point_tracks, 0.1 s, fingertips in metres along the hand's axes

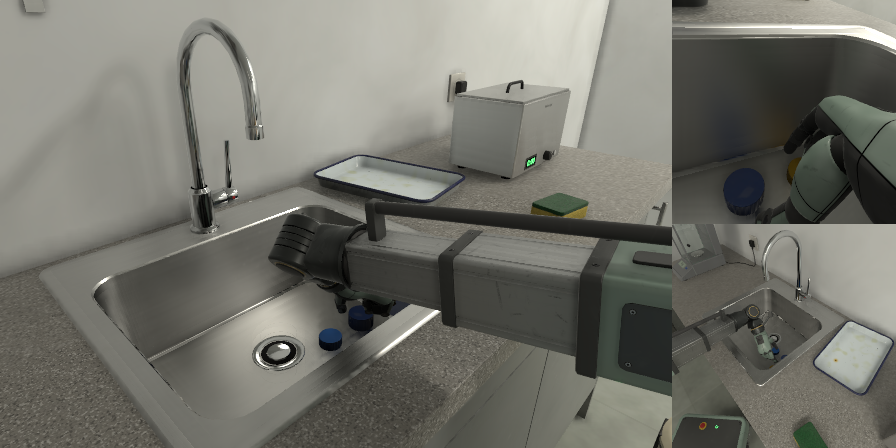R 53 144 792, -4 64 77, 99 -5 9, 44, tips 15 6 124, 15 87 125, 6 44 75, -10 40 66. Camera 1274, -1 -91 -42
0: (371.9, 266.4, 0.700)
1: (347.0, 306.6, 0.789)
2: (383.3, 304.1, 0.795)
3 thumb: (0.015, 0.006, 0.124)
4 index: (0.015, 0.087, 0.125)
5 middle: (0.006, 0.044, 0.075)
6 ring: (-0.010, 0.040, 0.066)

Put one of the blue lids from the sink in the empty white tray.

0: (370.8, 267.0, 0.711)
1: (346.3, 306.7, 0.800)
2: (382.0, 304.2, 0.806)
5 middle: (0.007, 0.044, 0.074)
6 ring: (-0.010, 0.040, 0.067)
